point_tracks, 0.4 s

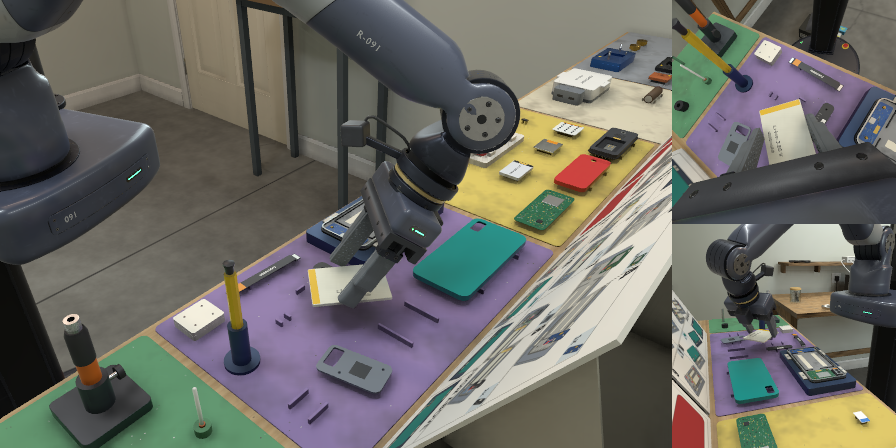R 12 56 637, -56 74 39, -13 -54 84, 62. Base. Camera 449, -1 -83 -55
0: (411.6, 191.4, 0.590)
1: (351.4, 297.1, 0.602)
2: (340.7, 251.9, 0.671)
base: (0.000, 0.000, 0.000)

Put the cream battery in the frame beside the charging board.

0: (374.6, 189.8, 0.579)
1: (301.0, 265.4, 0.637)
2: (338.1, 232.7, 0.690)
